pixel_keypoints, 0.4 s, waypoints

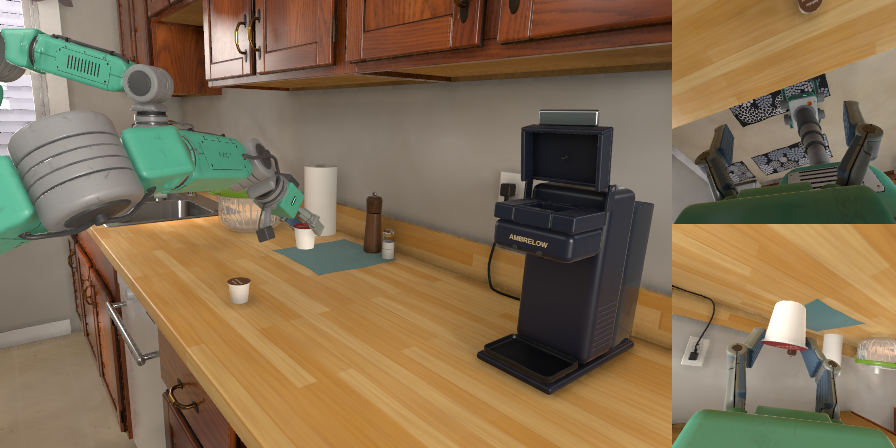R -60 5 962, 43 49 76, -82 -15 56, 46. L -374 -64 973, -2 97 23, 46 21 -86, 116. Base. Camera 398, 2 -97 -23

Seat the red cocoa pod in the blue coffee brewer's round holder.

R431410335487476327466468342 L317365499325460499317445499 B500500500
